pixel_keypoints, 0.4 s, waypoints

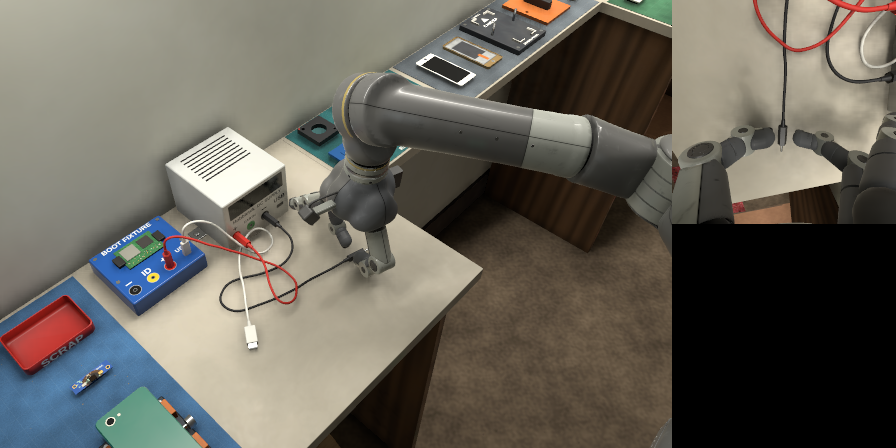R 26 44 961, -8 67 74, -54 -66 53, 21, tips 0 -23 158, 30 125 157, 0 21 160, -30 125 157. Camera 754, 0 -68 -74

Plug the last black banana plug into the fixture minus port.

R524471509522560510509536507t500502500i500500500m500498500r500500500
